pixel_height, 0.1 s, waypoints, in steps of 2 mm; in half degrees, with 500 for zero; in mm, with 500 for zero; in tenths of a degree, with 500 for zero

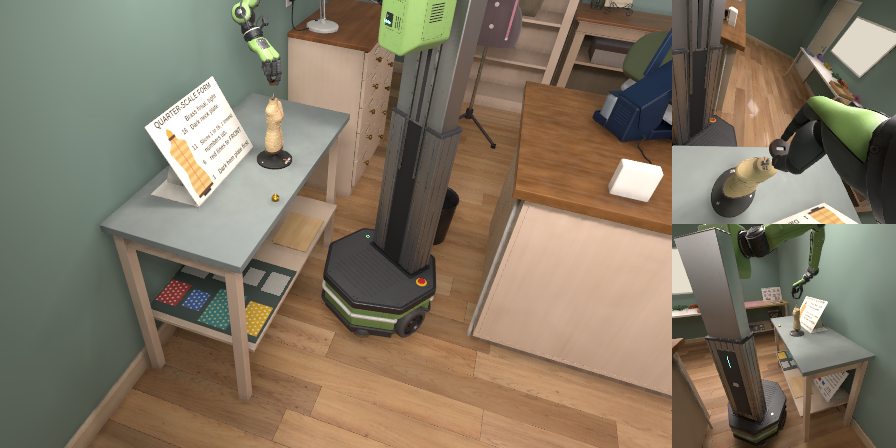R -171 707 1612, 11 99 -3, 66 -9 -74, 16, tips 15 26 124, 15 68 126, 6 45 63, -10 43 56. Base. Camera 1811, 4 64 77, 100 -6 0

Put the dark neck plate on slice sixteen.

R272079551500500500485t501512497i502487497m500500500r500500500 B500500500
